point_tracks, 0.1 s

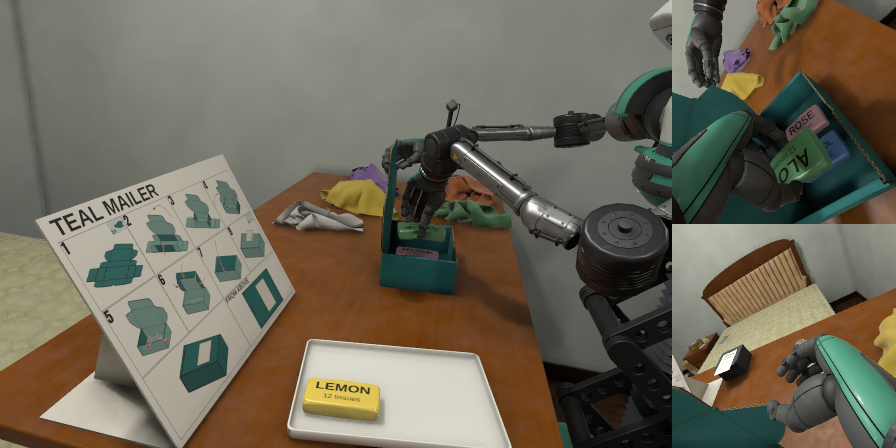R 154 -156 1207, -54 61 -58, -82 -23 53, 31, tips 15 24 124, 21 70 125, 4 70 125, -13 70 122, -27 72 110. L 180 6 986, -25 91 34, -18 30 -94, 39, tips 15 -19 124, 21 -73 126, 4 -73 125, -13 -68 122, -27 -69 109. Base. Camera 434, 5 -95 -32
0: (415.4, 139.1, 1.277)
1: (403.6, 164.2, 1.194)
2: (386.1, 161.1, 1.221)
3: (0.015, 0.024, 0.124)
4: (0.021, 0.070, 0.125)
5: (0.004, 0.070, 0.125)
6: (-0.013, 0.070, 0.122)
7: (-0.027, 0.072, 0.110)
10: (439.2, 172.2, 0.946)
11: (420.3, 230.4, 0.958)
12: (420.6, 221.8, 1.014)
13: (0.015, -0.019, 0.124)
14: (0.021, -0.073, 0.126)
15: (0.004, -0.073, 0.125)
16: (-0.013, -0.068, 0.122)
17: (-0.027, -0.069, 0.109)
base: (0.000, 0.000, 0.000)

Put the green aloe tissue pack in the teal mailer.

0: (415.5, 139.1, 1.277)
1: (403.7, 164.2, 1.194)
2: (386.2, 161.1, 1.221)
3: (0.015, 0.023, 0.124)
5: (0.004, 0.071, 0.125)
6: (-0.013, 0.071, 0.122)
10: (437.7, 167.4, 1.004)
11: (419.6, 221.9, 1.019)
12: (420.0, 214.7, 1.071)
13: (0.015, -0.022, 0.124)
14: (0.021, -0.072, 0.125)
15: (0.004, -0.072, 0.125)
16: (-0.013, -0.067, 0.122)
17: (-0.027, -0.068, 0.109)
